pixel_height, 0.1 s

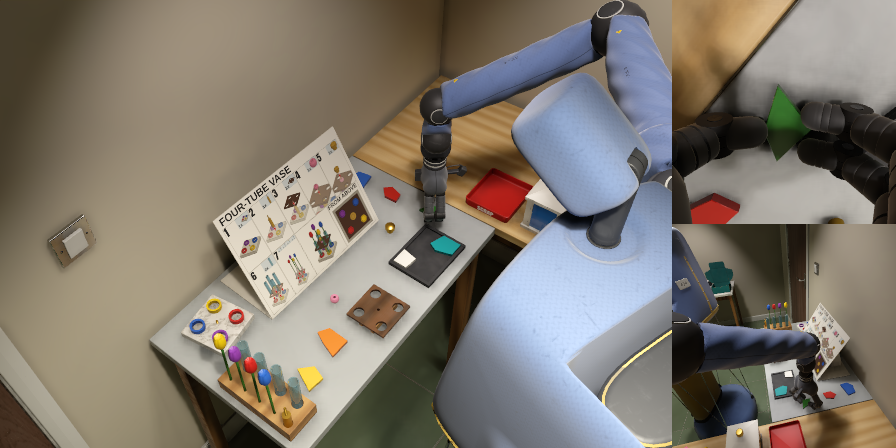R 189 1450 1324, 0 100 0, 1 0 -100, 23, tips 0 -24 159, 15 21 160, -15 22 160. Base. Camera 1460, -4 75 66, 100 5 0

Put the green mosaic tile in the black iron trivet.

R431208012500500500485t500508495i500493496m500493497 B500500500
